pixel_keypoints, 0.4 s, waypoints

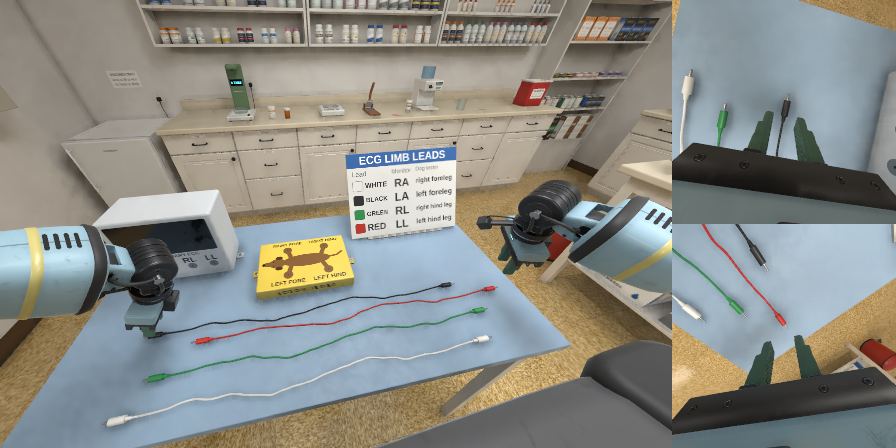R 435 101 573, 17 67 72, 18 -74 65, 30. L -425 232 522, -40 76 51, -19 -62 76, 30. Base. Camera 572, 0 -78 -63

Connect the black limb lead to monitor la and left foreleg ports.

R669492493653549503645524502 L317600500 B500500500
